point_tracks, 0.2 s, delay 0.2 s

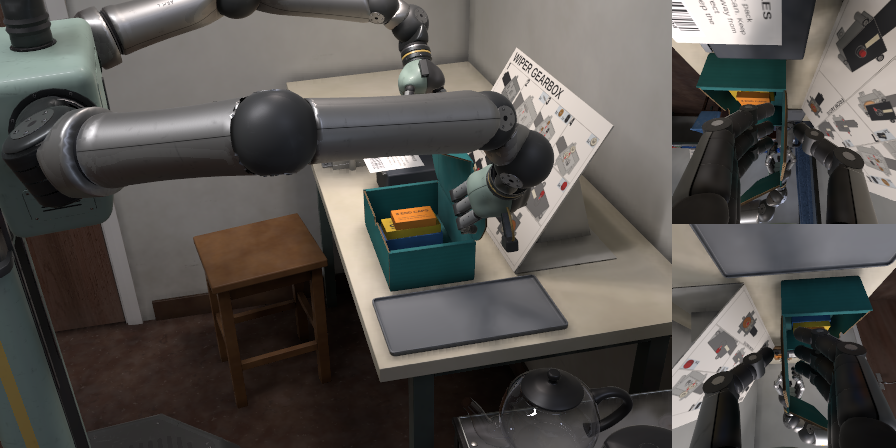R 235 -19 1210, -4 28 96, -98 16 -9, 23, tips 0 -21 145, 23 20 147, 0 20 147, -23 20 147. L 187 -177 1475, 16 97 -20, 99 -16 6, 22, tips 0 20 145, 23 -20 147, 0 -20 147, -23 -20 147. Base. Camera 1579, -6 -86 -51
0: (500.6, 186.4, 1.095)
1: (494.6, 209.0, 1.212)
2: (468.6, 213.2, 1.208)
3: (0.000, -0.021, 0.145)
4: (0.023, 0.020, 0.147)
5: (0.000, 0.020, 0.147)
6: (-0.023, 0.020, 0.147)
10: (419.3, 75.1, 1.499)
11: (441.4, 130.4, 1.476)
12: (420.3, 133.6, 1.474)
13: (0.000, 0.020, 0.145)
14: (0.023, -0.020, 0.147)
15: (0.000, -0.020, 0.147)
16: (-0.023, -0.020, 0.147)
base: (0.000, 0.000, 0.000)

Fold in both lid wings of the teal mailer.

0: (500.6, 186.1, 1.097)
1: (491.8, 209.2, 1.213)
2: (471.5, 212.4, 1.210)
3: (0.000, -0.016, 0.145)
4: (0.023, 0.014, 0.147)
5: (0.000, 0.014, 0.147)
6: (-0.023, 0.013, 0.147)
10: (419.4, 75.6, 1.499)
11: (438.8, 131.3, 1.476)
12: (423.1, 133.7, 1.474)
13: (0.000, 0.015, 0.145)
14: (0.023, -0.014, 0.147)
15: (0.000, -0.013, 0.147)
16: (-0.023, -0.014, 0.147)
